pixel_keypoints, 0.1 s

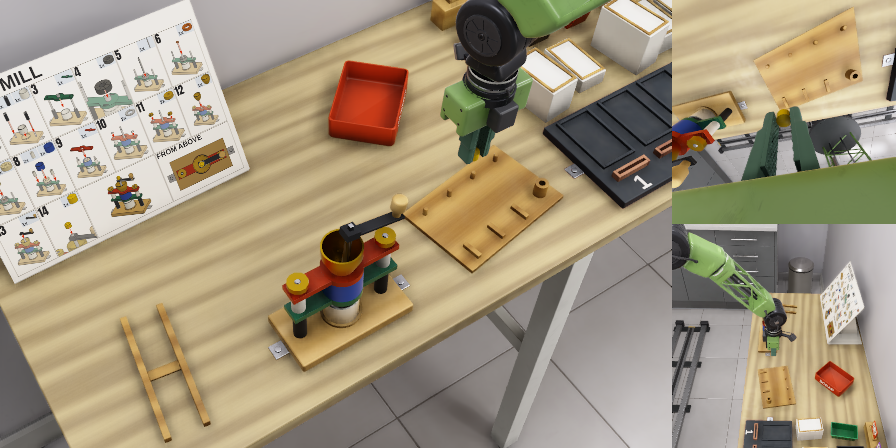R 191 -94 1249, -4 62 78, 84 -40 36, 17. Base. Camera 1099, 1 -61 -79

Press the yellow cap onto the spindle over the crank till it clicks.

R628309466605412469621400467 B500500500
